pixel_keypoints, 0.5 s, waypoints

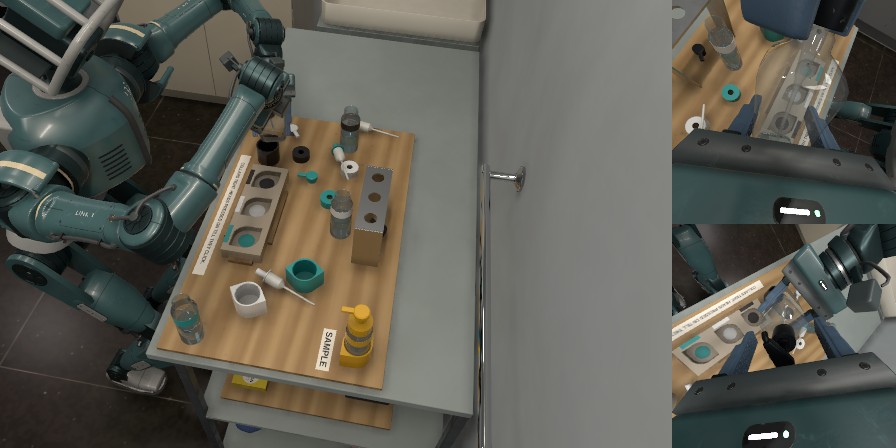R -139 -233 1106, -8 3 100, 47 -88 6, 80. L -143 -207 1205, 2 99 16, -100 4 -7, 61. Base. Camera 1004, 3 -63 -78

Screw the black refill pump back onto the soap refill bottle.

R428305500429345501434311498 L433277500419361500451359499 B500500500
